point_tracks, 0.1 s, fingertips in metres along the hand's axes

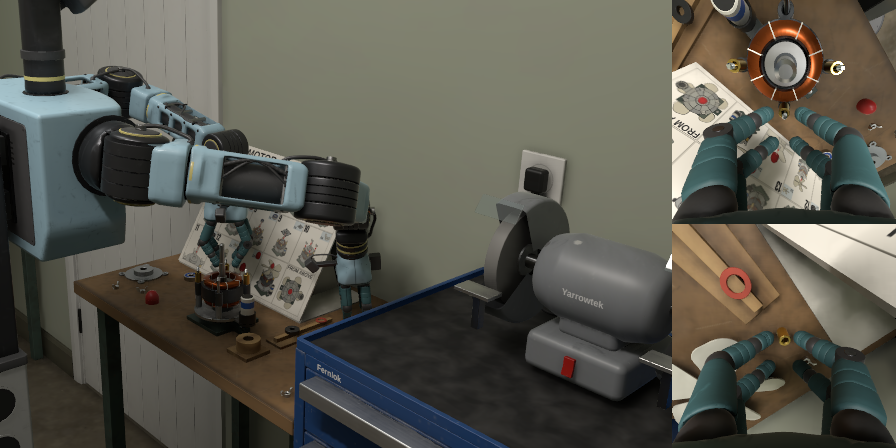R 38 168 1637, 5 87 50, -10 -49 86, 19, tips 19 -18 131, 19 18 131, -19 18 131, -19 -18 131. L -215 65 1643, -2 95 32, -100 -3 1, 21, tips 19 19 131, 19 -18 131, -19 -13 130, -19 14 130. Base. Camera 705, 3 -95 -32
0: (351.7, 256.9, 1.577)
1: (355.3, 314.2, 1.620)
2: (352.9, 302.6, 1.654)
3 thumb: (0.019, -0.018, 0.131)
4 index: (0.019, 0.018, 0.131)
5 middle: (-0.019, 0.018, 0.131)
6 ring: (-0.019, -0.018, 0.131)
10: (225.2, 198.1, 1.605)
11: (216.1, 255.8, 1.643)
12: (236.7, 256.4, 1.643)
13 thumb: (0.019, 0.019, 0.131)
14 index: (0.019, -0.018, 0.131)
15 middle: (-0.019, -0.013, 0.130)
16 ring: (-0.019, 0.014, 0.130)
base: (0.000, 0.000, 0.000)

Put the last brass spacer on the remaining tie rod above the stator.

0: (351.7, 257.1, 1.578)
1: (355.3, 314.5, 1.620)
2: (352.9, 302.7, 1.655)
10: (224.8, 190.4, 1.599)
11: (215.3, 248.5, 1.638)
12: (236.5, 249.2, 1.637)
13 thumb: (0.019, 0.020, 0.131)
14 index: (0.019, -0.019, 0.132)
15 middle: (-0.019, -0.018, 0.131)
16 ring: (-0.019, 0.017, 0.131)
